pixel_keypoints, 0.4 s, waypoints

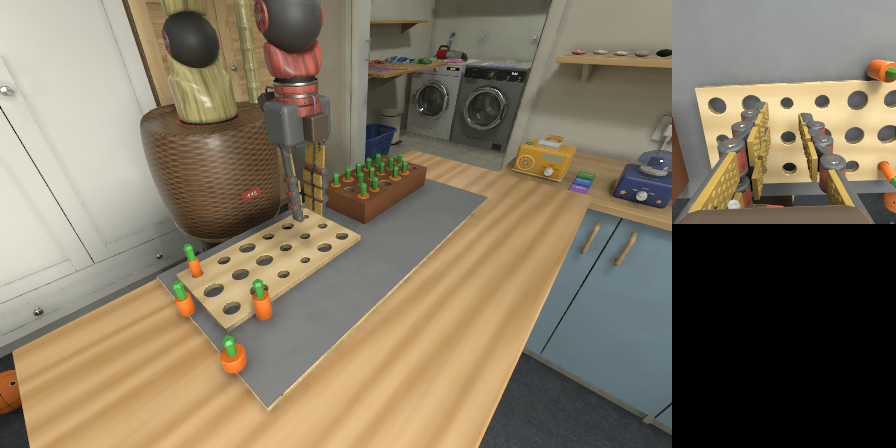R -53 -33 534, 2 83 56, -68 42 -60, 29. Camera 419, -2 -83 -55

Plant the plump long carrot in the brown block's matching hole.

R400437281429537315401560303
